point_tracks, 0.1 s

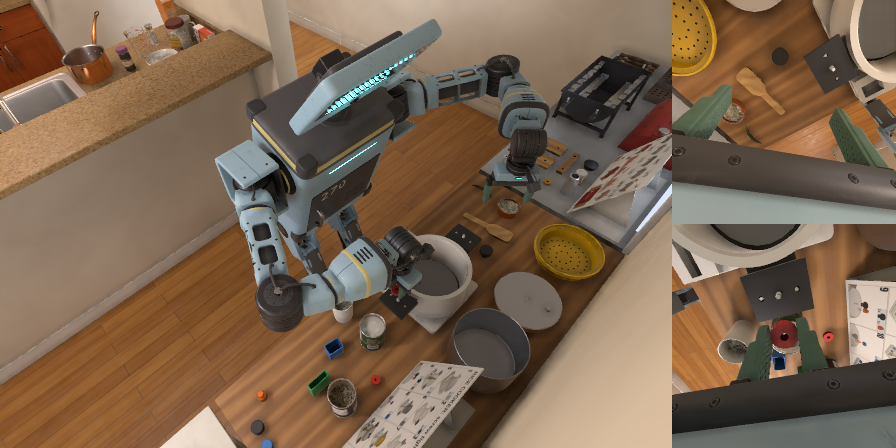R 168 179 1087, 7 62 78, 65 57 -50, 27. L 497 -76 1159, 6 62 78, -100 -2 9, 105. Base. Camera 1209, -7 -61 -79
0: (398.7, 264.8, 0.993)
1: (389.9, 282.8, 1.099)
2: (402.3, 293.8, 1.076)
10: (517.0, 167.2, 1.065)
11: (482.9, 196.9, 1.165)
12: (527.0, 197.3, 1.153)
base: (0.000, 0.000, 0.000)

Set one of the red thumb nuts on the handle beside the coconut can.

0: (401.7, 260.0, 0.997)
1: (396.4, 281.2, 1.096)
2: (401.9, 285.7, 1.086)
10: (517.0, 167.1, 1.064)
11: (482.9, 196.8, 1.164)
12: (527.1, 197.2, 1.152)
